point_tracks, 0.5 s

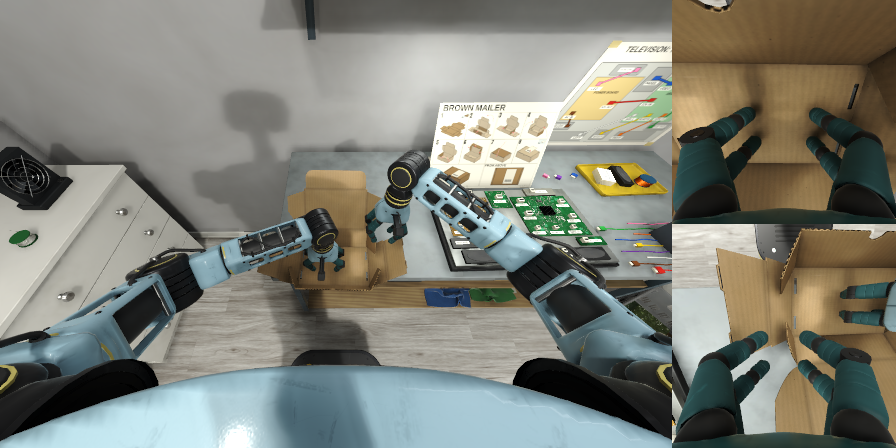R 131 28 633, -9 63 77, -100 -7 -5, 32, tips 19 -24 131, 19 24 131, -19 24 131, -19 -25 131. L -36 122 702, 0 52 86, -100 -2 1, 55, tips 18 34 130, 19 -37 130, -19 -34 131, -19 34 131. Base. Head 0 56. Camera 668, 0 -56 -83
0: (393.6, 203.3, 0.540)
1: (390.4, 233.5, 0.634)
2: (372.4, 232.2, 0.632)
3: (0.019, -0.024, 0.131)
4: (0.019, 0.024, 0.131)
5: (-0.019, 0.024, 0.131)
6: (-0.019, -0.025, 0.131)
10: (321.6, 245.4, 0.599)
11: (311.7, 261.7, 0.702)
12: (335.6, 262.2, 0.701)
13: (0.018, 0.034, 0.130)
14: (0.019, -0.037, 0.130)
15: (-0.019, -0.034, 0.131)
16: (-0.019, 0.034, 0.131)
base: (0.000, 0.000, 0.000)
head: (-0.002, 0.980)

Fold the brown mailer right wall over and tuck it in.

0: (375.8, 211.1, 0.618)
1: (378.7, 239.4, 0.704)
2: (362.3, 239.1, 0.704)
3: (0.019, -0.024, 0.132)
10: (321.0, 247.2, 0.605)
11: (310.7, 262.8, 0.708)
12: (335.0, 263.4, 0.708)
13: (0.018, 0.036, 0.131)
14: (0.019, -0.036, 0.131)
15: (-0.019, -0.036, 0.131)
16: (-0.019, 0.036, 0.131)
head: (-0.005, 0.979)
